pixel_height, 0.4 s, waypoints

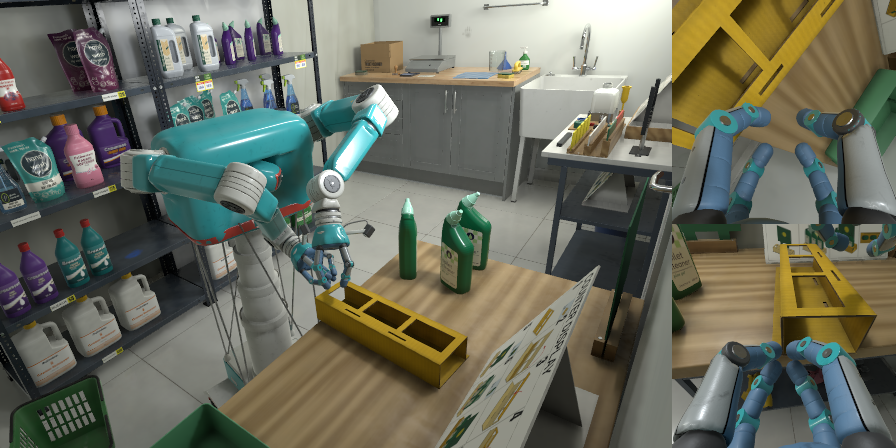R -66 616 942, 67 27 -69, -64 68 -36, 11, tips 0 -12 123, 12 0 123, 0 12 123, -12 0 123. L -47 538 797, 4 82 -57, 74 -41 -54, 34, tips 0 24 123, 24 0 123, 0 -24 123, -24 0 124. Base. Camera 666, -4 44 90, 100 8 0

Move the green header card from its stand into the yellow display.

R325242149500500500499t500500500i500500500m500500500r500500500 L330242228500500500499t500500500i500500500m500500500r500500500
